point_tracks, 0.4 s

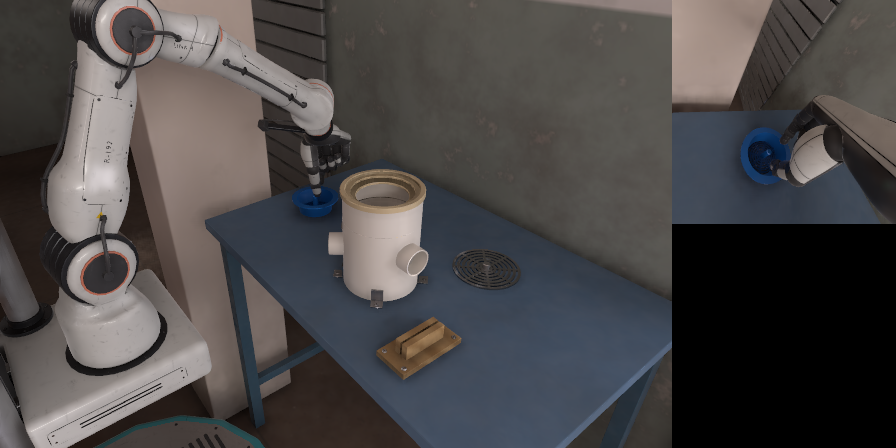R -44 -104 1283, 3 83 55, 14 -55 82, 19, tips 21 38 177, 22 94 178, 9 62 105, -14 57 94, -30 56 85. Base. Camera 664, -2 -85 -53
0: (315.6, 138.5, 1.217)
1: (316.6, 185.9, 1.267)
2: (319.1, 178.6, 1.299)
3: (0.021, 0.038, 0.177)
4: (0.022, 0.094, 0.178)
5: (0.009, 0.062, 0.105)
6: (-0.014, 0.057, 0.094)
7: (-0.030, 0.056, 0.085)
base: (0.000, 0.000, 0.000)

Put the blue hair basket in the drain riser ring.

0: (311.5, 150.1, 1.236)
1: (313.0, 195.6, 1.290)
2: (315.1, 189.4, 1.316)
3: (0.021, 0.043, 0.176)
4: (0.021, 0.092, 0.178)
